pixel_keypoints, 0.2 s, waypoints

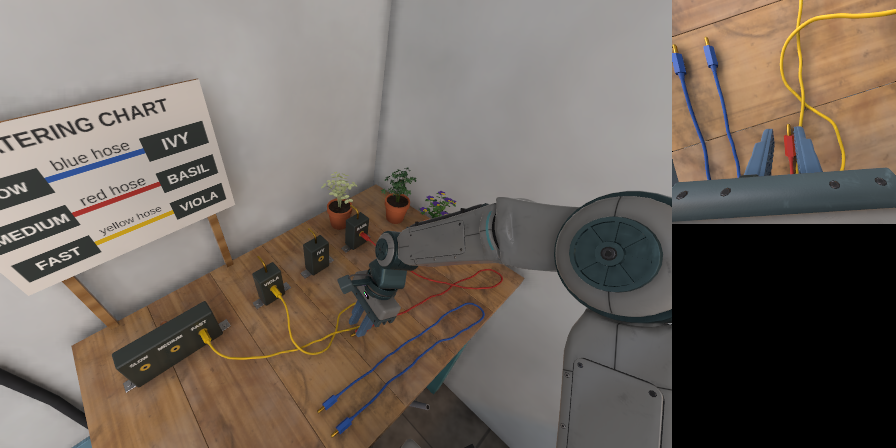R 50 228 688, -30 80 52, -46 -60 65, 22. Base. Head 46 43. Camera 1550, 0 -73 -68

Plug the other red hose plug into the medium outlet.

R532614511518677512508654511 B500500500
